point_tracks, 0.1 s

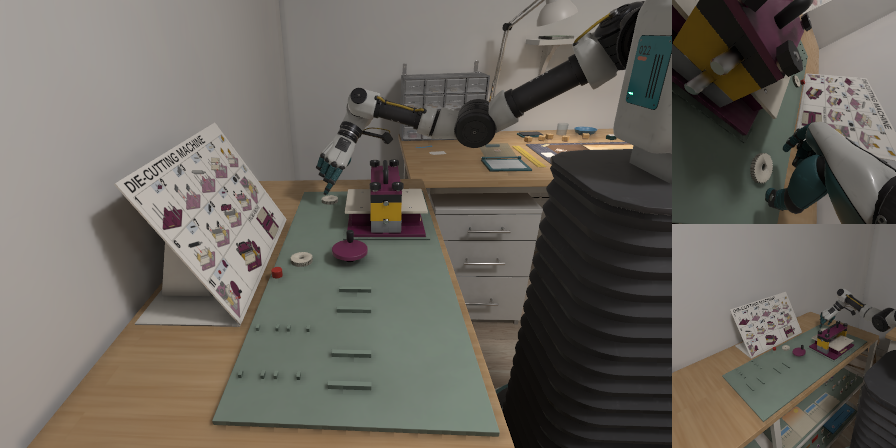R -17 -108 1128, -37 79 49, -24 43 -87, 39, tips 15 9 124, 15 83 125, 6 43 75, -10 40 66, -21 39 59. Base. Camera 455, -4 -90 -44
0: (345.4, 147.3, 1.069)
1: (331.7, 181.2, 1.154)
2: (326.4, 188.4, 1.103)
3: (0.015, 0.009, 0.124)
4: (0.015, 0.083, 0.125)
5: (0.006, 0.043, 0.075)
6: (-0.010, 0.040, 0.066)
7: (-0.021, 0.039, 0.059)
base: (0.000, 0.000, 0.000)

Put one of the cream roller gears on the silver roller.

0: (345.4, 152.8, 1.078)
1: (331.3, 186.2, 1.161)
2: (326.8, 193.6, 1.110)
4: (0.016, 0.083, 0.125)
